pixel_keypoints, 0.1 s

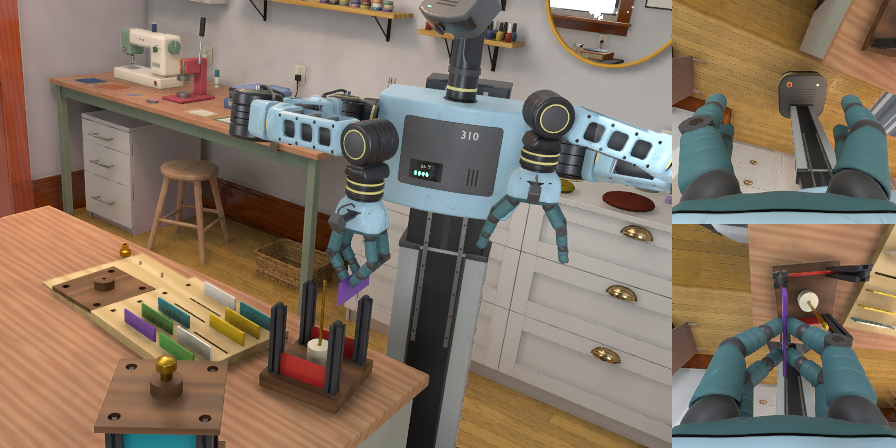R 32 81 1150, -8 93 36, -86 -25 44, 0, tips 19 -6 130, 19 8 131, -19 7 130, -19 -7 130. L 312 33 1182, -8 93 36, -96 -18 24, 112, tips 19 66 131, 19 -66 131, -19 -66 131, -19 66 131. Base. Camera 712, 8 -93 -36

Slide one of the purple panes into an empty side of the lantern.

R526484504524589504514585503t500520489i500469479m500472482r500527482 L698426500645518500725539500 B500500500
